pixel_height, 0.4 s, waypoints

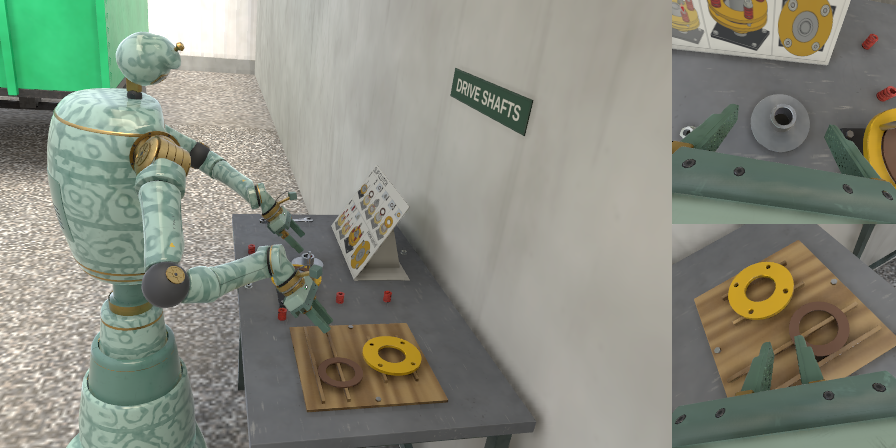R 50 780 1154, 69 71 -11, -15 -1 -99, 27. L -43 803 1657, 70 71 2, 2 1 -100, 107. Base. Camera 890, 4 40 91, 100 -10 0

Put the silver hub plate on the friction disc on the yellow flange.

R325322111 L304252045500500500454
